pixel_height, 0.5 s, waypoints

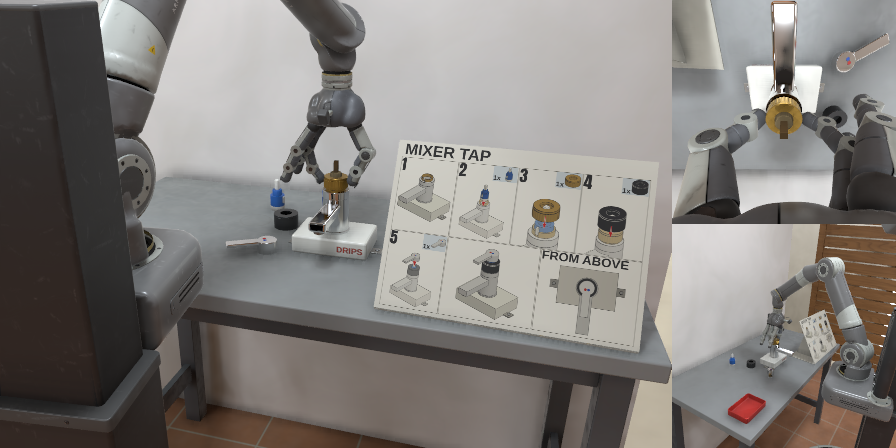R 5 367 1172, 0 100 0, -95 0 32, 47, tips 0 -36 176, 30 98 176, 0 34 178, -30 98 176. Camera 528, 0 38 93, 100 -1 0

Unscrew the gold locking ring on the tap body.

R335174160500621501513t500493500i500524484m500505500r500524484
